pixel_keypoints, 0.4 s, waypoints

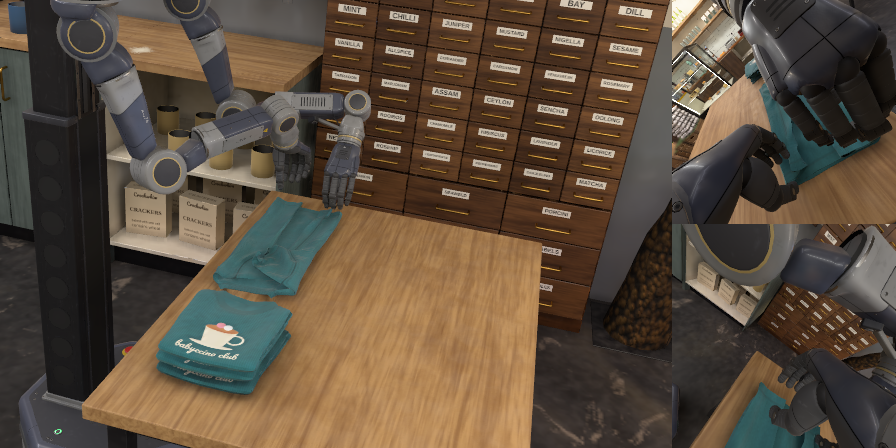R -127 -107 1915, -9 89 45, 27 -42 87, 34, tips 15 22 124, 21 71 126, 4 72 125, -13 72 122, -28 74 109. L -9 -60 1913, -10 90 43, 25 -40 88, 34, tips 15 -23 124, 21 -72 125, 4 -71 125, -13 -72 122, -28 -74 109. Base. Camera 1642, 9 -89 -44

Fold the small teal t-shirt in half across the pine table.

R451395519444469517452454520t500500500i500500500m500500500r500500500l500501500 L499409506497470507490484504t500501500i500499500m500500500r500500500l500499500 B500500500
